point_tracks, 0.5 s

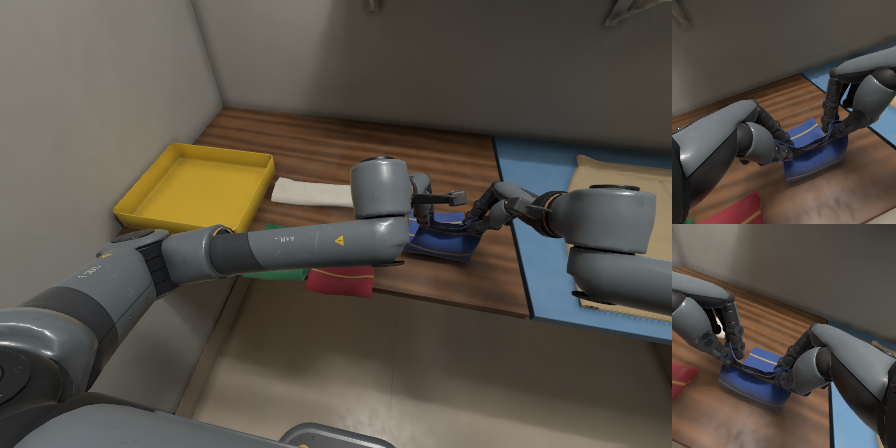R 255 -1 562, -35 49 80, 20 -79 58, 0, tips 15 37 124, 24 51 125, 6 50 124, -14 43 56. L 169 -11 570, 40 61 68, -20 79 -59, 0, tips 15 -40 125, 24 -53 125, 6 -51 126, -14 -43 56. Base. Head 11 50. Camera 547, 0 -64 -77
0: (526.9, 184.2, 0.467)
1: (471.9, 226.7, 0.557)
2: (471.2, 218.2, 0.568)
3: (0.015, 0.037, 0.124)
4: (0.024, 0.051, 0.125)
5: (0.006, 0.050, 0.124)
6: (-0.014, 0.043, 0.056)
10: (409.9, 171.1, 0.488)
11: (424.5, 221.5, 0.565)
12: (424.7, 213.3, 0.576)
13: (0.015, -0.040, 0.125)
14: (0.024, -0.053, 0.125)
15: (0.006, -0.051, 0.126)
16: (-0.014, -0.043, 0.056)
base: (0.000, 0.000, 0.000)
head: (0.199, 0.881)

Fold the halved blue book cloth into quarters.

0: (512.8, 165.1, 0.531)
1: (467.4, 215.2, 0.598)
2: (466.0, 209.5, 0.613)
3: (0.019, 0.060, 0.115)
4: (0.023, 0.037, 0.119)
5: (0.006, 0.042, 0.120)
6: (-0.013, 0.042, 0.057)
10: (409.9, 154.6, 0.553)
11: (423.3, 210.6, 0.606)
12: (422.9, 205.1, 0.622)
13: (0.019, -0.066, 0.115)
14: (0.023, -0.040, 0.120)
15: (0.006, -0.038, 0.120)
16: (-0.013, -0.043, 0.056)
